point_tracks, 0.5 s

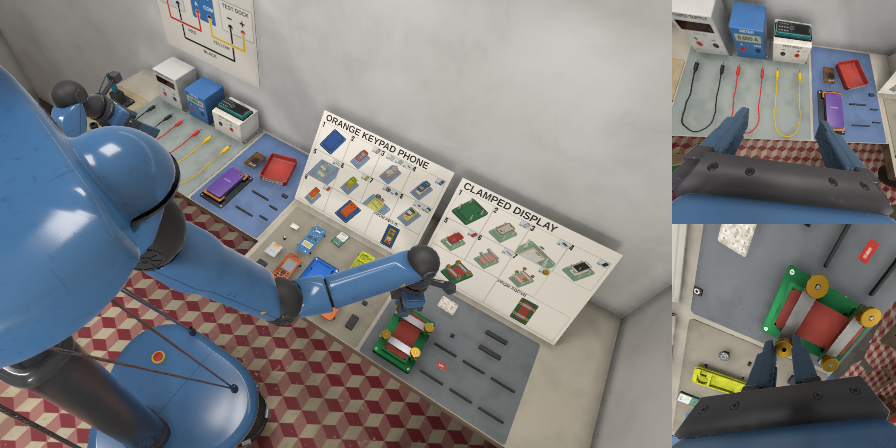R 172 217 1116, -8 60 80, 8 80 -59, 24. L -552 -285 1221, 35 7 94, 77 54 -33, 94. Base. Camera 1879, 8 -60 -80
0: (411.2, 284.0, 1.020)
1: (399.7, 298.4, 1.129)
2: (402.5, 314.1, 1.103)
10: (106.0, 109.4, 1.109)
11: (154.3, 132.4, 1.202)
12: (129.2, 113.8, 1.240)
base: (0.000, 0.000, 0.000)

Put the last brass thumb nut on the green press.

0: (410.5, 285.8, 1.027)
1: (399.6, 302.1, 1.132)
2: (401.4, 313.4, 1.113)
10: (105.9, 109.4, 1.109)
11: (154.2, 132.3, 1.203)
12: (129.1, 113.8, 1.240)
